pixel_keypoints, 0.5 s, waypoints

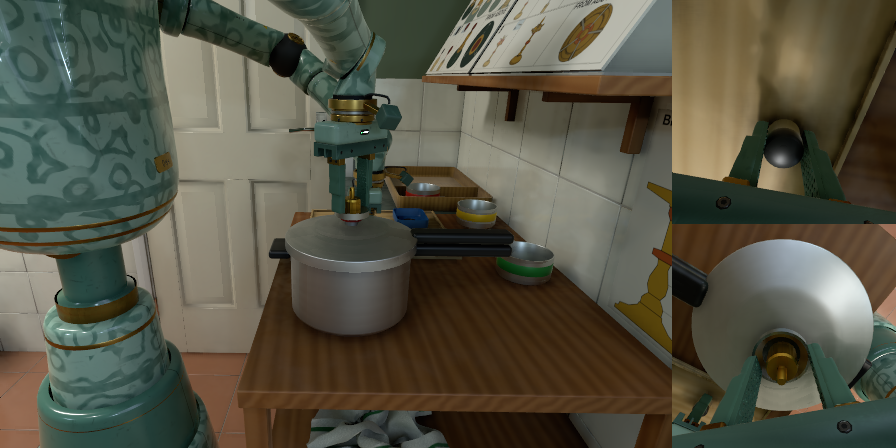R 23 -35 643, 0 94 33, -71 23 -67, 45. L 69 29 942, -2 94 33, 0 33 -94, 30. Base. Camera 1207, 1 -94 -33

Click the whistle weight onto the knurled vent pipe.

R515305480528425482499434480 L532421489530504495530495485 B500500500
